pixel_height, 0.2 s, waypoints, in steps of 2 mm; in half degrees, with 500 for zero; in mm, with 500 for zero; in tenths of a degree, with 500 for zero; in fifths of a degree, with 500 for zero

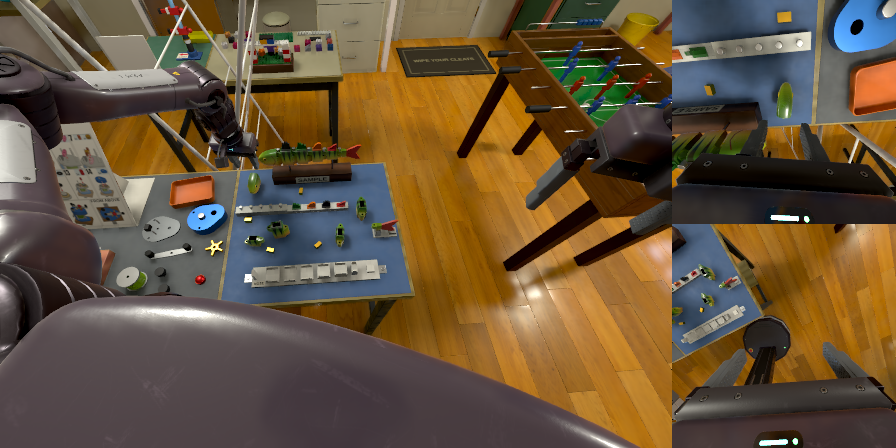R 309 271 181, 0 100 0, 95 0 -30, 110. L -265 587 558, 2 98 20, -99 0 10, 46. Base. Head 18 59. Camera 1499, 0 86 51, 100 0 0

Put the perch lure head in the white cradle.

R588209614500500500500 L248169443501499500500
